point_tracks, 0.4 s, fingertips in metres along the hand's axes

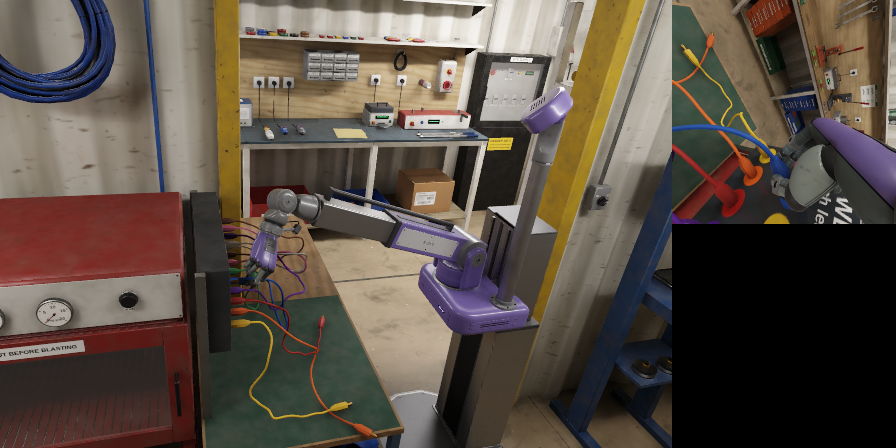R -232 151 1367, -62 69 38, 25 63 -74, 15, tips 14 32 121, 23 62 123, 5 62 122, -8 29 64, -17 31 56. Base. Camera 1157, 8 -89 -45
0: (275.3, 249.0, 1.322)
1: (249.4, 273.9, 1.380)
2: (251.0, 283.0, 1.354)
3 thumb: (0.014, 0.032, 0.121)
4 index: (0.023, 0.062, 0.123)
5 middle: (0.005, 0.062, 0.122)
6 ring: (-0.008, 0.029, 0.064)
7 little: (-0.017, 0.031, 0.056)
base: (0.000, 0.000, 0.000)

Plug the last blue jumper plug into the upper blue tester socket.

0: (271.1, 249.0, 1.319)
1: (246.0, 275.9, 1.373)
2: (246.9, 281.2, 1.358)
3 thumb: (0.017, 0.057, 0.110)
4 index: (0.021, 0.047, 0.118)
5 middle: (0.005, 0.050, 0.117)
7 little: (-0.017, 0.031, 0.058)
